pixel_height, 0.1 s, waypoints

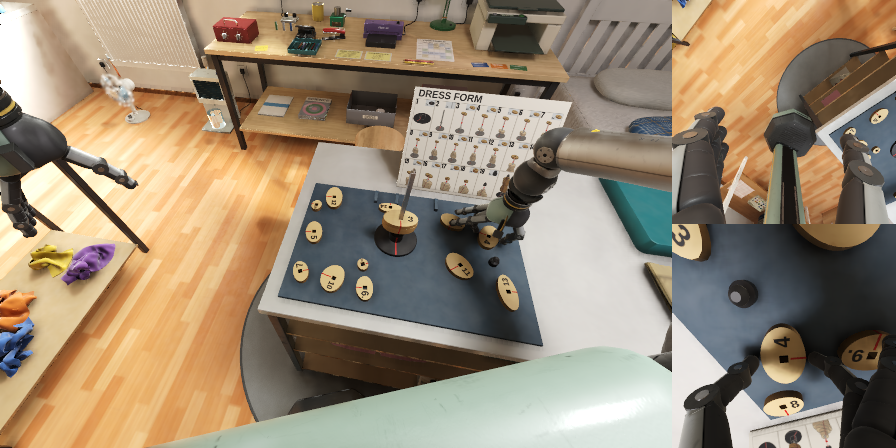R 428 649 467, 5 99 9, -86 0 52, 56, tips 0 -38 145, 23 102 129, 0 36 147, -23 101 130. L -426 347 323, -1 100 1, 82 0 57, 126, tips 0 76 145, 23 -74 147, 0 -74 147, -23 -74 147. Base. Camera 680, 0 79 61, 100 0 0

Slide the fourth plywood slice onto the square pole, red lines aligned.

R489235025500500500491t500505500i500500500m500495500r500502499 L077199333500500500500 B500500500
